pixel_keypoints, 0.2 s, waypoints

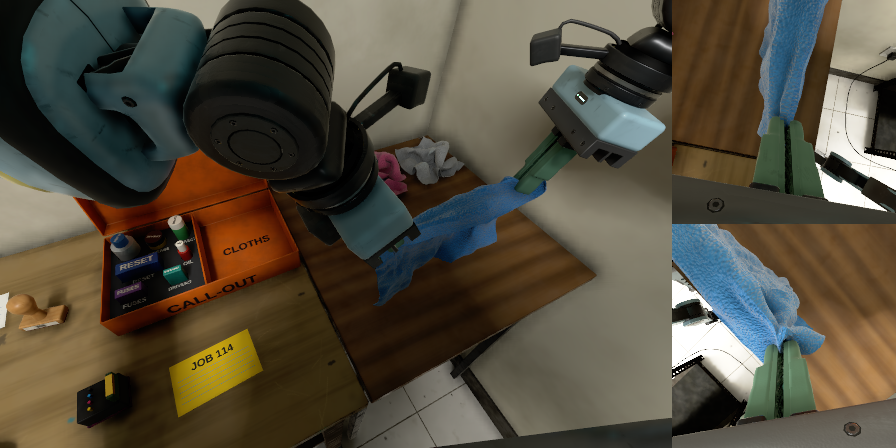R 243 -55 386, -26 63 73, 8 -74 66, 2. L 58 14 327, 45 40 80, 43 68 -59, 2. Base. Head -6 49. Camera 1305, 0 -66 -75

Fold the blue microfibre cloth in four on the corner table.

R781295490694438490687418497 L498426481554529482541503491 B500500500
